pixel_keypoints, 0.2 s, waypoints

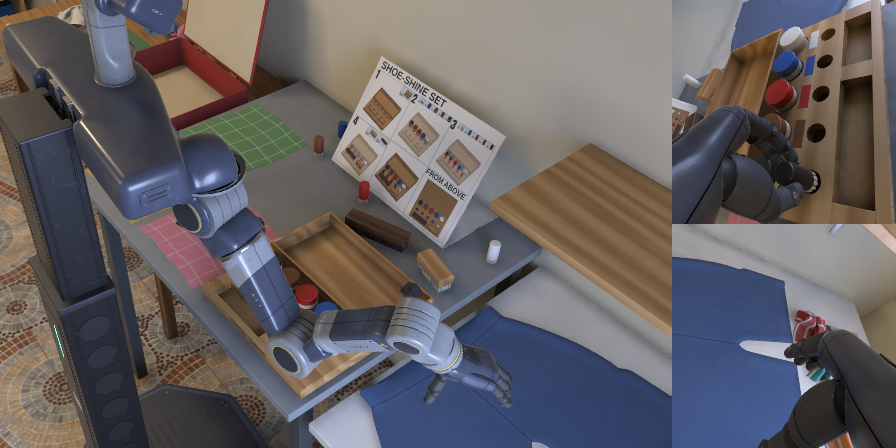R 212 279 1304, -4 74 67, 98 -10 16, 96, tips 15 -12 123, 21 106 124, 4 106 125, -13 107 122, -28 104 102. L -193 84 1690, -4 74 67, -96 -22 19, 19, tips 15 -29 124, 24 -62 125, 6 -64 125, -10 -43 56, -22 -42 51. Base. Camera 1290, 4 -74 -67

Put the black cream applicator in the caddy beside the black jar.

R637681500 L407498502404558501415562503t501488497i499506498m500506498r500501500l501501500 B500500500
